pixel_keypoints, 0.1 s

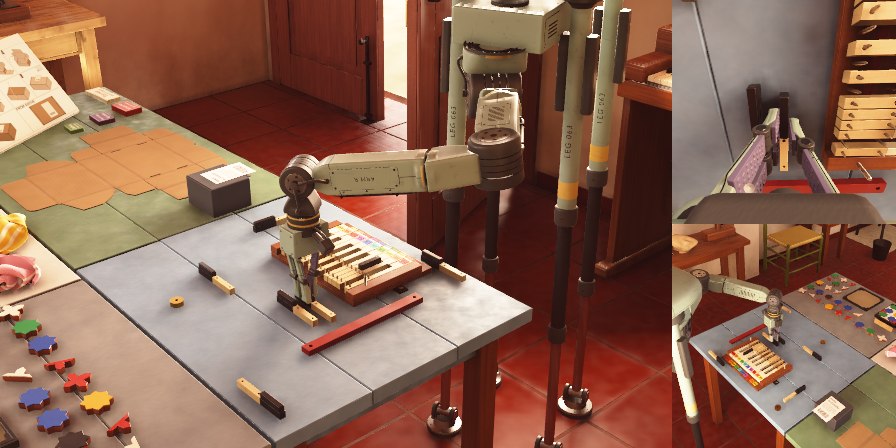R -57 131 1899, 4 89 45, 80 -30 52, 10. Base. Camera 999, -3 -89 -45

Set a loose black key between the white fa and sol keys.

R468511498467593499475588496 B500500500
